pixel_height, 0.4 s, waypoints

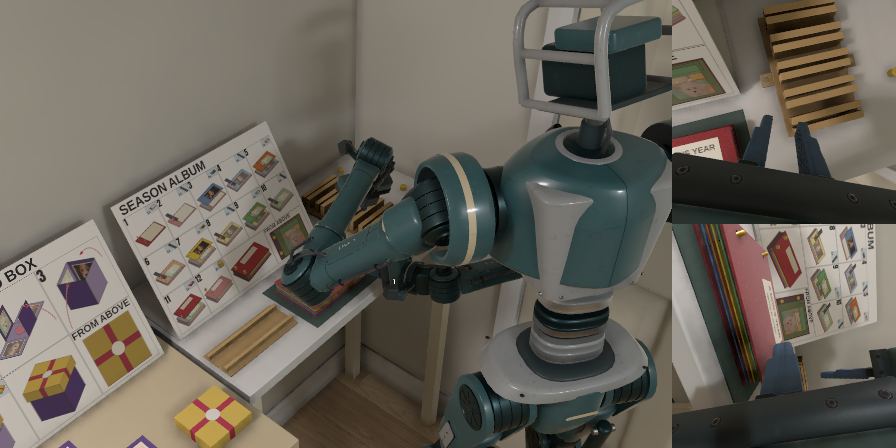R 41 1098 1263, -83 18 52, -15 -98 9, 0. L 42 1051 1403, -17 91 39, 92 0 39, 28. Base. Camera 1155, 0 62 79, 100 0 0

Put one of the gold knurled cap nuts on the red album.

R355262057500500500500 L364197105501506500500 B500500500
